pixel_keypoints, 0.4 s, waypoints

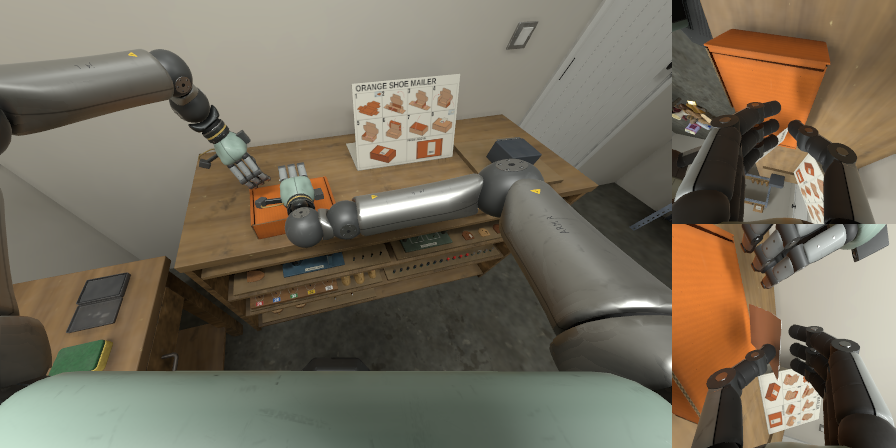R -116 -127 611, -25 -57 78, -9 -79 -61, 16, tips 0 -19 145, 23 14 146, 0 14 146, -23 14 147. L -228 -137 667, 42 56 71, -25 -68 69, 9, tips 0 14 144, 23 -13 147, 0 -13 146, -23 -13 146. Base. Head 0 53. Camera 595, 0 -60 -80

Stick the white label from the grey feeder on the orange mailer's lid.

R463461504458436500457422508t500504500i500500500m500501500r500499499 L394381503424425507424435498t500501500i500501499m500500499r500500499 B500500500
